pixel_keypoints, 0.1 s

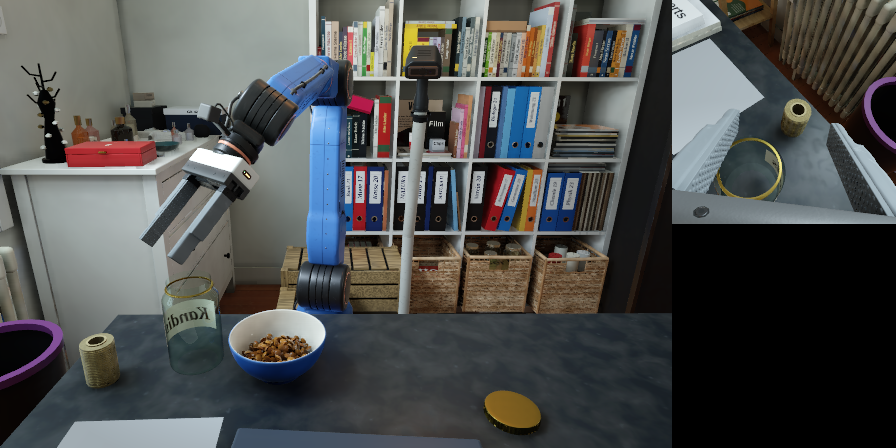R -261 32 667, -52 81 -28, -72 -24 66, 86. Camera 446, 0 -95 -32

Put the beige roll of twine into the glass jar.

R336447468314567491283539483
